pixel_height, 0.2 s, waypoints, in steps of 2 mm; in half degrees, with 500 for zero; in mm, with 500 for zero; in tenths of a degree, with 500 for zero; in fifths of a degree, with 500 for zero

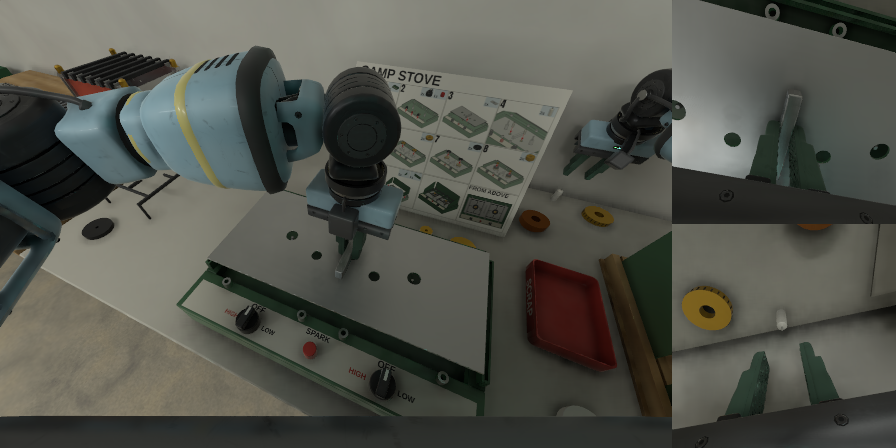R 558 366 476, 14 95 28, -92 2 40, 32. L 22 327 234, 0 100 -1, 92 0 -39, 12. Base. Head 0 49. Camera 1322, 0 76 65, 100 0 0

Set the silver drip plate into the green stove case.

R568181461500500500500 L349254488500500500489 B500500500 E501500
